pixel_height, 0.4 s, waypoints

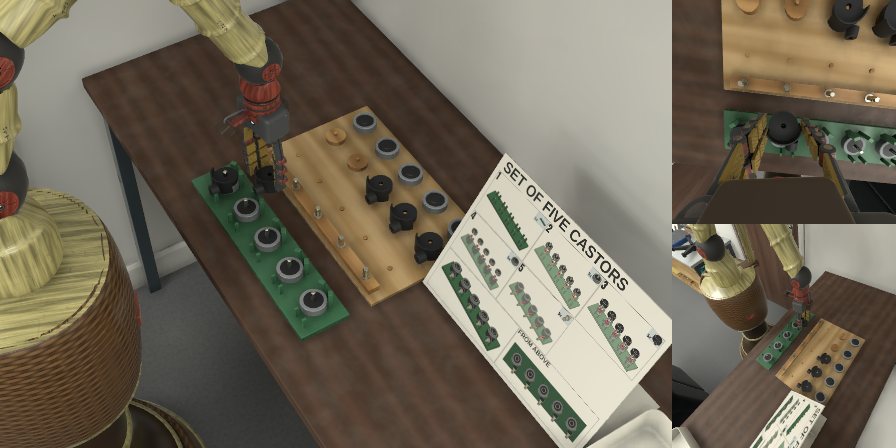R -135 1390 1283, 1 100 1, 65 0 -76, 54. Base. Camera 1491, 0 77 64, 100 1 0

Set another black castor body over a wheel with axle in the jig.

R244185091499499501491 B501500500
